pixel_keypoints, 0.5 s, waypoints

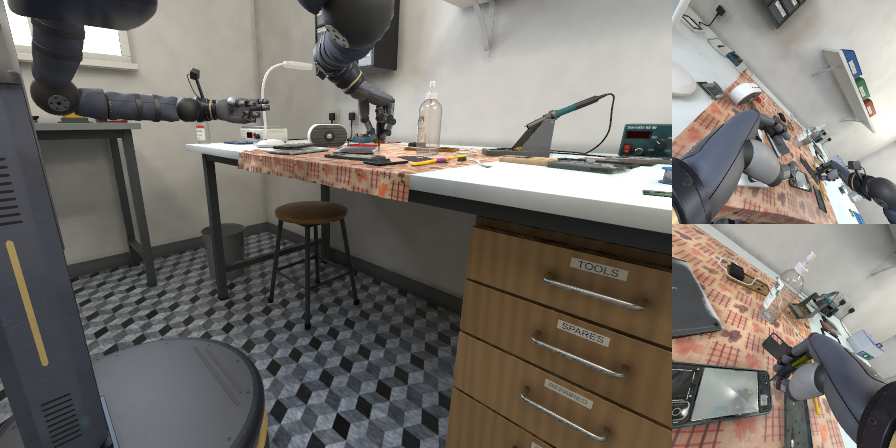R 107 -223 857, 16 92 36, 91 -28 31, 3, tips 15 37 124, 25 56 126, 6 54 124, -10 41 58, -22 41 53. L -228 -356 1013, 85 15 -50, -53 25 -81, 35, tips 15 -22 124, 24 -72 125, 6 -72 125, -10 -40 66, -22 -39 59. Base. Camera 856, 0 -96 -29

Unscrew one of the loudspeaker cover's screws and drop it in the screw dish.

R537292493540369499544367501t501506498i498494498m501499500r500501500l501500499 L395322500417320504428321496t500500500i500500500m500500500r500500500l500500499 B500500500
